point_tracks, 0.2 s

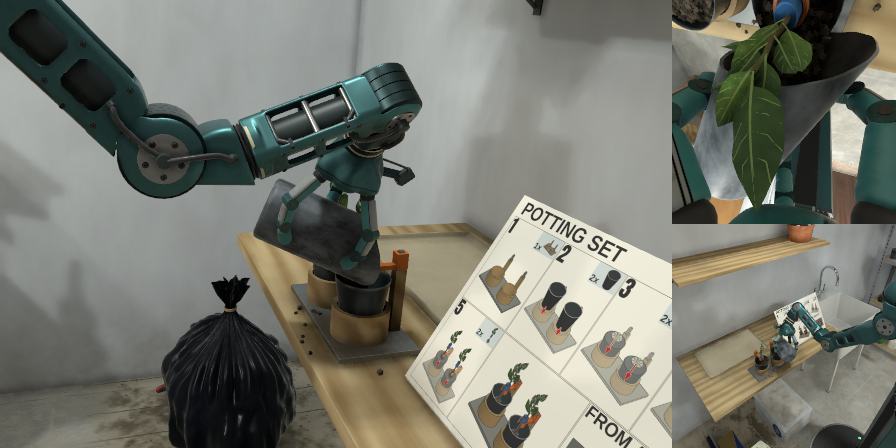R -24 20 896, -39 84 37, -7 38 -92, 102, tips 0 -74 150, 47 27 153, -44 25 153. Base. Camera 1367, 7 -94 -32
0: (351.8, 162.7, 0.851)
1: (321.8, 221.0, 0.952)
2: (313.6, 255.8, 0.839)
3: (0.000, -0.074, 0.150)
4: (0.047, 0.027, 0.153)
5: (-0.044, 0.025, 0.153)
base: (0.000, 0.000, 0.000)

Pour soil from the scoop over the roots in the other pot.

0: (352.0, 162.1, 0.850)
1: (321.4, 222.3, 0.945)
2: (314.2, 252.9, 0.846)
3: (0.000, -0.047, 0.152)
4: (0.034, 0.019, 0.151)
5: (-0.034, 0.019, 0.151)
